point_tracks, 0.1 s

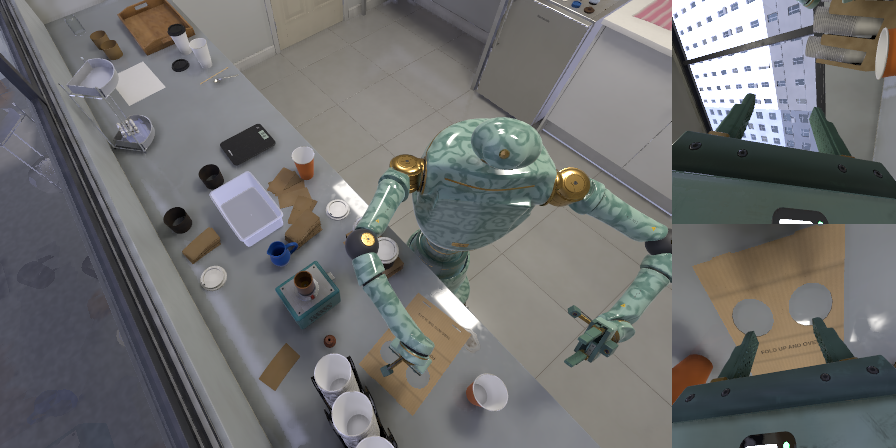R 211 408 1036, 6 49 87, -72 -58 37, 70. L 615 324 874, -85 14 -50, -12 88 45, 70. Base. Camera 1199, -5 -49 -87
0: (409.9, 351.6, 0.932)
1: (416.8, 369.0, 1.020)
2: (393.0, 347.4, 1.053)
10: (598.3, 335.8, 0.935)
11: (568.7, 362.5, 0.895)
12: (584.3, 337.1, 0.854)
base: (0.000, 0.000, 0.000)

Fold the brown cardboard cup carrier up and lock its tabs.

0: (410.3, 351.9, 0.931)
1: (417.2, 369.4, 1.019)
2: (393.3, 347.7, 1.052)
10: (598.3, 335.7, 0.935)
11: (568.7, 362.4, 0.895)
12: (584.2, 337.0, 0.854)
